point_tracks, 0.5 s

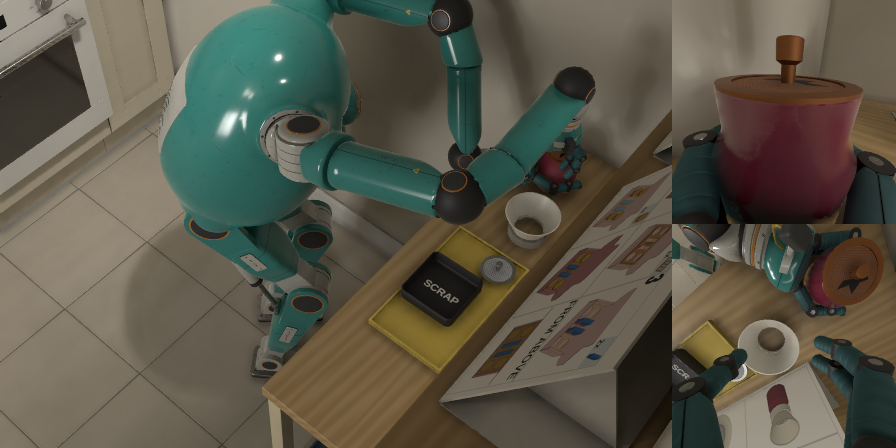R 417 -100 1807, -2 61 80, 95 -24 20, 73, tips 0 -50 145, 12 41 147, -12 39 146. L 507 -113 1952, 99 13 -1, -11 79 -60, 50, tips 0 38 144, 12 -30 145, -12 -29 145. Base. Camera 1516, 2 -61 -80
0: (559.5, 130.3, 1.711)
1: (525.3, 177.5, 1.798)
2: (567.8, 166.8, 1.816)
3: (0.000, -0.050, 0.145)
4: (0.012, 0.041, 0.147)
5: (-0.012, 0.039, 0.146)
10: (517.1, 162.3, 1.954)
11: (573.9, 182.3, 1.931)
12: (572.5, 157.2, 1.973)
13: (0.000, 0.038, 0.144)
14: (0.012, -0.030, 0.145)
15: (-0.012, -0.029, 0.145)
base: (0.000, 0.000, 0.000)

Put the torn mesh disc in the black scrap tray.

0: (577.2, 95.7, 1.735)
1: (550.8, 141.9, 1.825)
2: (576.6, 135.6, 1.837)
3: (0.000, -0.030, 0.145)
4: (0.012, 0.025, 0.147)
5: (-0.012, 0.023, 0.146)
10: (517.1, 162.2, 1.953)
11: (573.7, 179.7, 1.936)
12: (572.6, 159.9, 1.969)
13: (0.000, 0.016, 0.139)
14: (0.012, -0.015, 0.143)
15: (-0.012, -0.013, 0.141)
